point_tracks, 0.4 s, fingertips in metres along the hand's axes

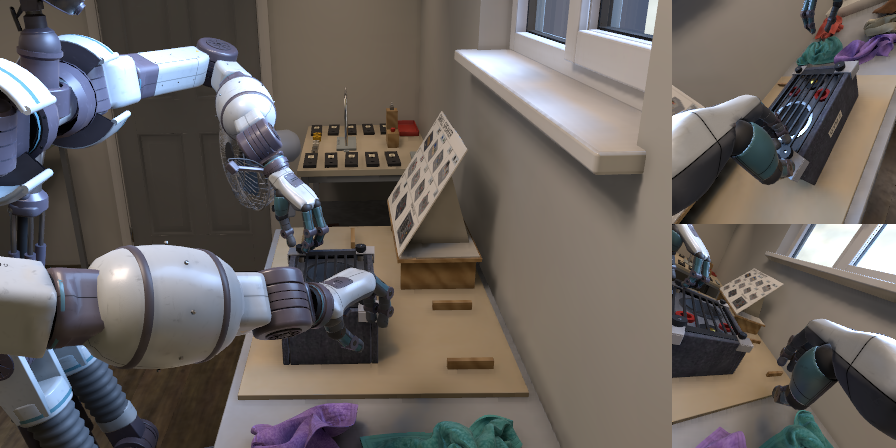R 50 175 1063, 34 69 64, 58 -69 43, 36, tips 21 29 153, 34 86 155, 9 86 154. L -83 41 1476, 5 93 35, -82 -16 54, 29, tips 21 -33 153, 34 -82 155, 9 -83 154. Base. Camera 1588, -3 -93 -37
0: (340.8, 282.8, 0.986)
1: (355.4, 341.2, 1.051)
2: (374.5, 315.5, 1.075)
3 thumb: (0.021, 0.029, 0.153)
4 index: (0.034, 0.086, 0.155)
5 middle: (0.009, 0.086, 0.154)
10: (295.3, 191.4, 1.434)
11: (290.8, 239.0, 1.489)
12: (307.6, 242.7, 1.463)
13 thumb: (0.021, -0.033, 0.153)
14 index: (0.034, -0.082, 0.155)
15 middle: (0.009, -0.083, 0.154)
base: (0.000, 0.000, 0.000)

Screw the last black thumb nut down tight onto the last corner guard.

0: (340.9, 282.8, 0.986)
1: (355.5, 341.2, 1.051)
2: (374.6, 315.4, 1.075)
4 index: (0.034, 0.087, 0.155)
5 middle: (0.009, 0.087, 0.155)
10: (294.8, 193.5, 1.436)
11: (290.2, 241.4, 1.490)
12: (307.7, 244.5, 1.465)
14 index: (0.034, -0.083, 0.154)
15 middle: (0.009, -0.083, 0.153)
